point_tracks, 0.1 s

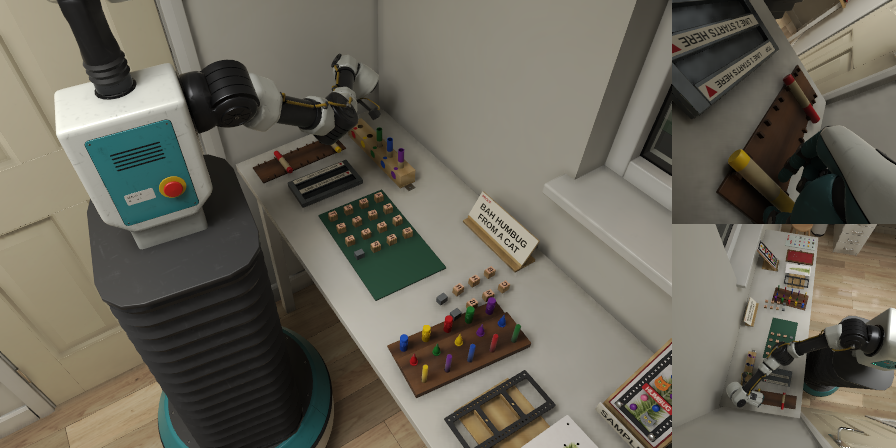R -23 -266 1693, -9 44 89, -86 41 -29, 15, tips 15 25 124, 15 68 125, 7 43 74, -10 40 66, -22 39 59. Base. Camera 1850, -7 -67 -74
0: (330.9, 112.2, 1.586)
1: (332.6, 134.4, 1.698)
2: (322.7, 138.6, 1.688)
3: (0.015, 0.025, 0.124)
4: (0.015, 0.068, 0.125)
5: (0.007, 0.043, 0.074)
6: (-0.010, 0.040, 0.066)
7: (-0.022, 0.039, 0.059)
base: (0.000, 0.000, 0.000)

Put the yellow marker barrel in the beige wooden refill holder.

0: (330.9, 112.8, 1.587)
1: (332.1, 135.2, 1.699)
2: (323.4, 138.9, 1.690)
3: (0.015, 0.028, 0.124)
4: (0.015, 0.064, 0.125)
5: (0.006, 0.043, 0.074)
7: (-0.021, 0.039, 0.058)
